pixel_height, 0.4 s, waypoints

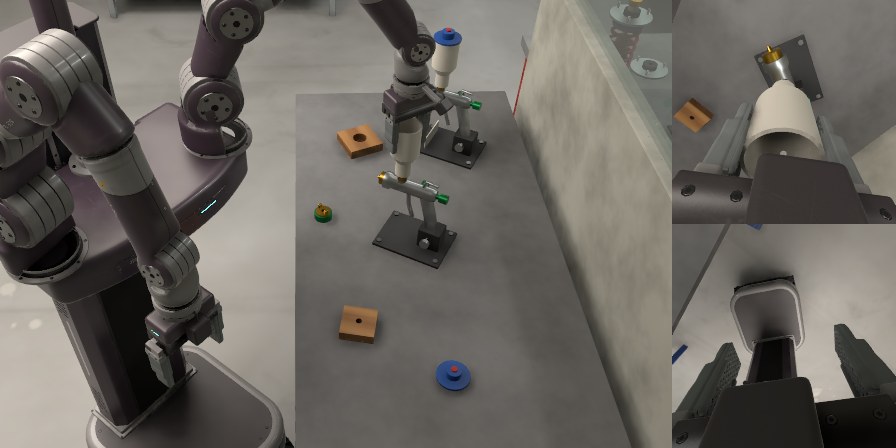R -217 935 644, 0 100 0, -62 0 -78, 94. L 151 908 1149, 1 100 -1, 87 -1 49, 60. Base. Camera 1179, 1 71 71, 100 -1 0

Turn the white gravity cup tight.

R189354244500500500500 L405139271501566500496 B501500500
